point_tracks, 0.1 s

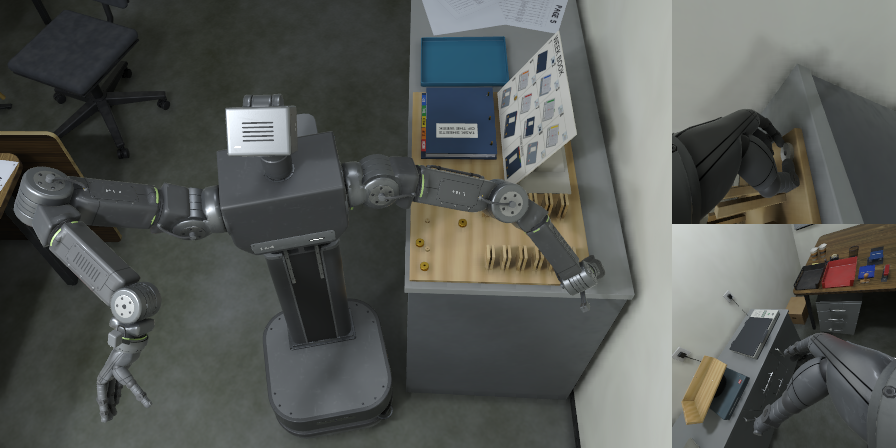R -387 342 1201, 37 93 -3, -87 35 34, 81, tips 13 -10 103, 18 89 104, 3 90 105, -11 90 102, -24 88 86. L 678 144 1795, -8 18 98, -93 35 -14, 9, tips 14 -23 90, 15 -54 91, 5 -37 55, -8 -33 50, -18 -34 45. Base. Camera 1624, -8 -56 -82
0: (101.9, 347.5, 1.205)
1: (146.1, 401.3, 1.184)
2: (104.7, 415.3, 1.219)
3: (0.013, -0.010, 0.103)
4: (0.018, 0.089, 0.104)
5: (0.003, 0.090, 0.105)
6: (-0.011, 0.090, 0.102)
7: (-0.024, 0.088, 0.086)
10: (602.3, 270.5, 1.677)
11: (576.4, 277.2, 1.793)
12: (585.8, 273.4, 1.797)
13: (0.014, -0.023, 0.090)
14: (0.015, -0.054, 0.091)
15: (0.005, -0.037, 0.055)
16: (-0.008, -0.033, 0.050)
17: (-0.018, -0.034, 0.045)
base: (0.000, 0.000, 0.000)

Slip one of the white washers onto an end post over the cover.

0: (102.4, 347.5, 1.205)
1: (146.7, 401.3, 1.184)
2: (105.3, 415.3, 1.218)
10: (604.0, 267.9, 1.663)
11: (578.4, 274.6, 1.779)
12: (586.6, 271.3, 1.782)
13: (0.015, -0.026, 0.089)
14: (0.015, -0.051, 0.090)
15: (0.005, -0.038, 0.055)
16: (-0.008, -0.034, 0.049)
